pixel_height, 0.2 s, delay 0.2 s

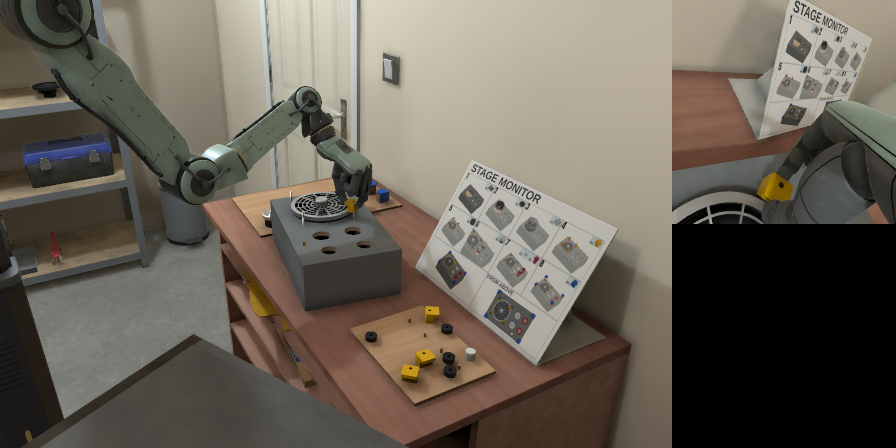R 31 581 1301, -2 100 -1, 88 1 -48, 12, tips 20 34 149, 21 76 150, 8 54 75, -13 52 67. Base. Camera 747, -1 45 90, 100 2 0

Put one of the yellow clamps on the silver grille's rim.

R351202158500500500488t502516496i502485496m500499501r500500500 B500500500
